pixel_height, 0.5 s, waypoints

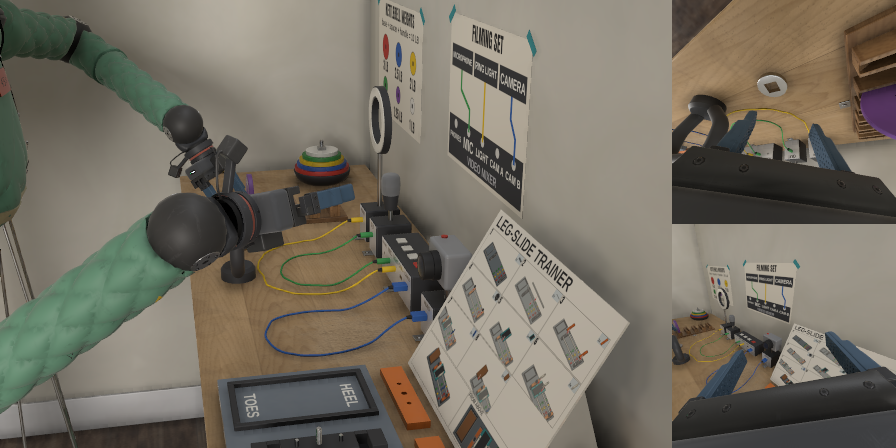R -37 365 1112, 64 7 76, 74 -31 -59, 110. L -236 643 1932, 52 83 -19, 48 -10 87, 73. Base. Camera 738, 0 34 94, 100 1 0

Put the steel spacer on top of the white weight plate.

R309199372500500500500 L234223055489502503500 B500500500
